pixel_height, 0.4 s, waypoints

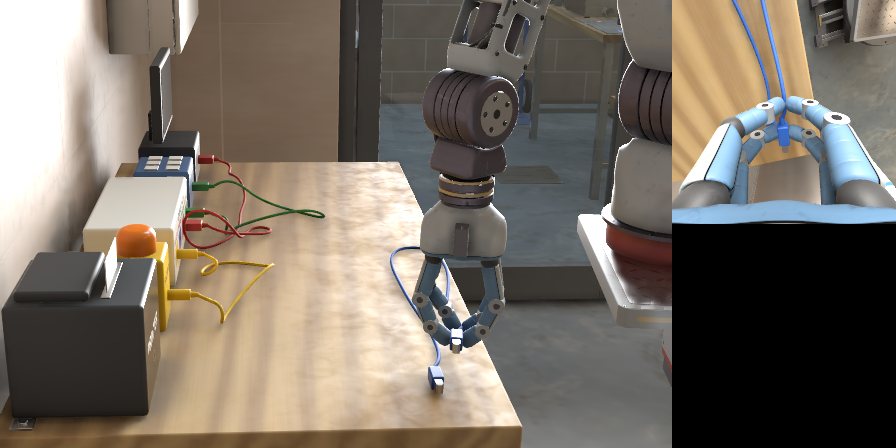R 145 482 1052, 0 100 -1, 98 -1 -19, 0, tips 18 -6 147, 18 10 148, -18 10 146, -18 -13 146. Base. Camera 536, 0 32 95, 100 -1 0

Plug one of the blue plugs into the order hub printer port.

R420315059501554500500t500538471i500448454m500452460r500548461
